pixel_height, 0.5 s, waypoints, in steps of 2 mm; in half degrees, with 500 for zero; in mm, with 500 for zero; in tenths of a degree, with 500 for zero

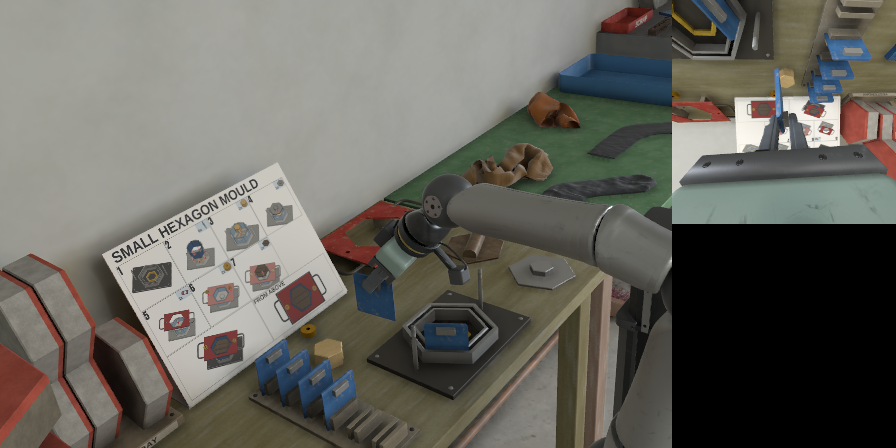R -14 662 1051, -53 77 36, -56 0 -83, 13. Base. Camera 1660, -5 46 88, 99 11 0

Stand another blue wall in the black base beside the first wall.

R393282482500567500487 B500500500
